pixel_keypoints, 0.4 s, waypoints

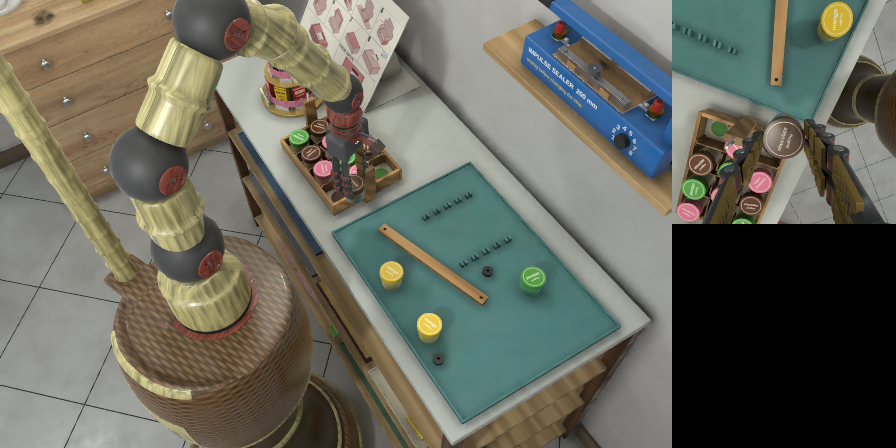R 39 -101 1535, 9 57 82, -59 69 -41, 52. Base. Camera 2199, -8 -57 -82

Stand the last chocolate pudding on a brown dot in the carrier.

R495356535504392534495423532
